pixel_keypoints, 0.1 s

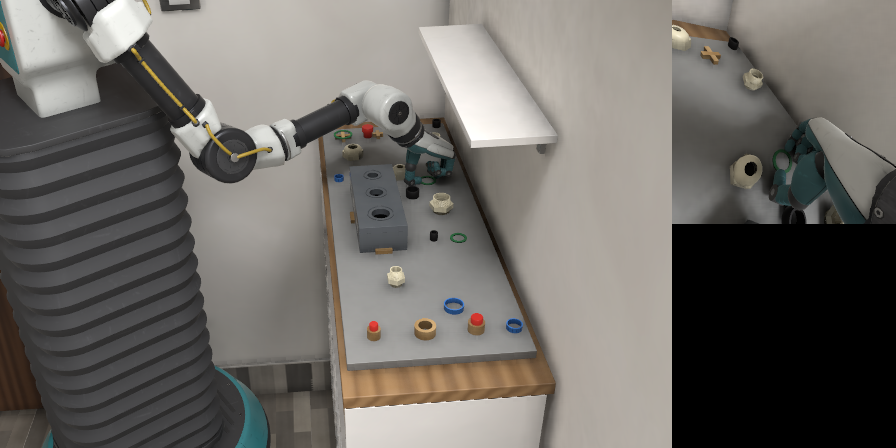R 187 -83 1571, 3 84 54, 89 -27 37, 17, tips 17 24 107, 18 68 108, 6 43 71, -10 40 64, -21 39 58. Base. Camera 796, -3 -84 -54

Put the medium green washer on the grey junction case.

R592338487585422489594418486t500503498i501495498m500500497r500500497l501500498 B500500500
